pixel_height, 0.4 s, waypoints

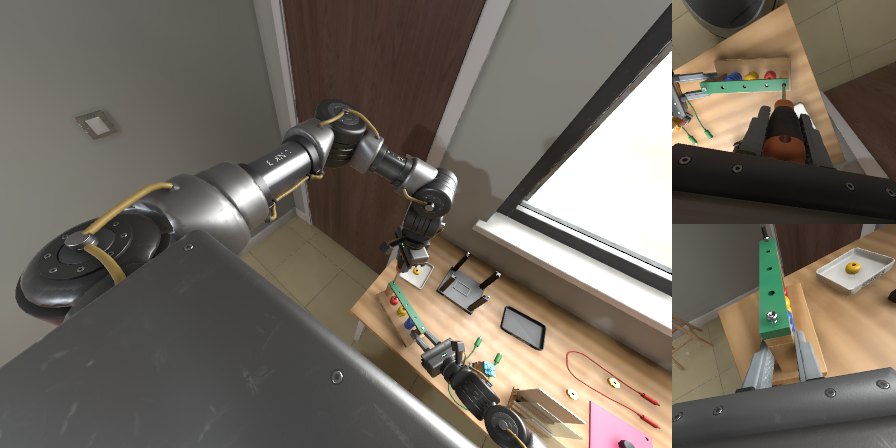R 272 797 177, -37 47 80, 91 0 42, 24. L 202 606 328, 1 100 -1, -16 1 99, 32. Base. Camera 871, 0 78 62, 100 0 0

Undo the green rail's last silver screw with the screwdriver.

R418331074500499500494 L402261269501514500468 B500500500
